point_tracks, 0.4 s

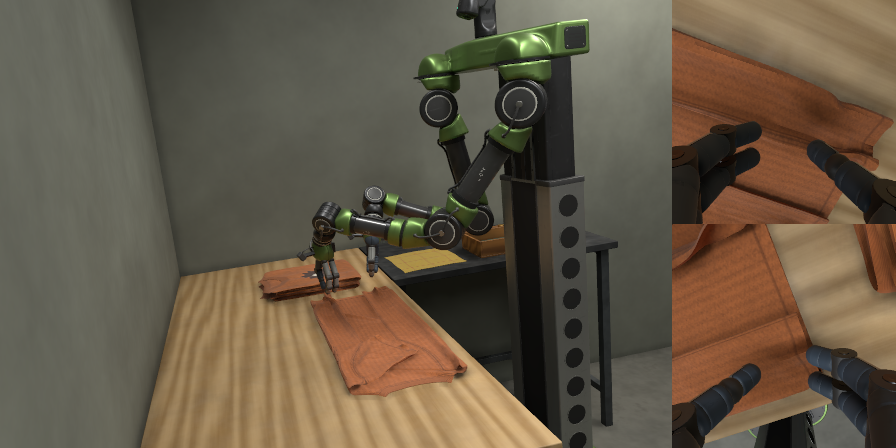R 118 151 1940, 0 98 18, 10 -18 98, 36, tips 0 -27 146, 12 26 147, -12 26 147. L -28 193 1820, 13 97 19, -44 -11 89, 36, tips 0 27 146, 12 -26 147, -12 -26 147. Base. Camera 646, -12 -97 -20
0: (371.4, 233.1, 1.919)
1: (370.6, 271.1, 1.913)
2: (371.2, 266.8, 1.968)
3: (0.000, -0.027, 0.146)
4: (0.012, 0.026, 0.147)
5: (-0.012, 0.026, 0.147)
10: (321.0, 247.9, 1.797)
11: (322.2, 283.6, 1.844)
12: (329.9, 287.3, 1.795)
13: (0.000, 0.027, 0.146)
14: (0.012, -0.026, 0.147)
15: (-0.012, -0.026, 0.147)
base: (0.000, 0.000, 0.000)

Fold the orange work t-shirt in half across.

0: (376.3, 239.8, 1.925)
1: (378.0, 277.6, 1.919)
2: (375.1, 273.2, 1.974)
3: (0.000, -0.028, 0.146)
10: (316.5, 251.6, 1.863)
11: (318.9, 285.5, 1.913)
12: (323.3, 290.1, 1.860)
